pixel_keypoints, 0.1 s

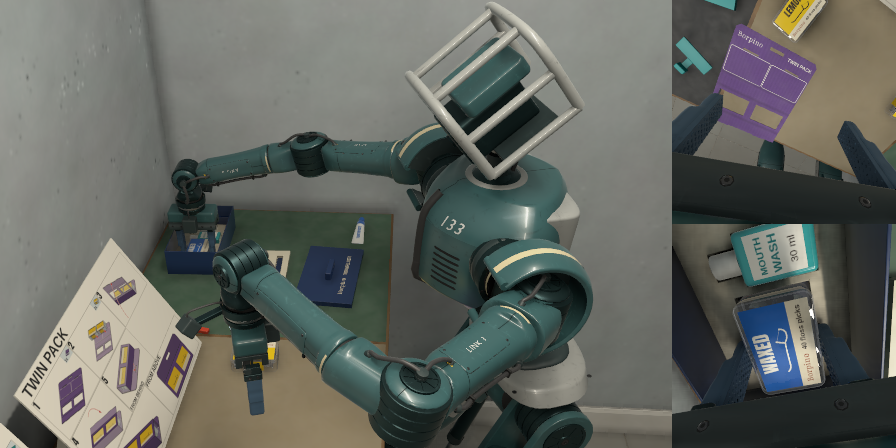R -337 64 1832, 2 84 54, 100 1 -6, 60. L -126 233 1134, 2 84 54, -19 -52 83, 110. Base. Camera 1061, -2 -84 -54

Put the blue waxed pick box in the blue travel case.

R356475500344537500380538500
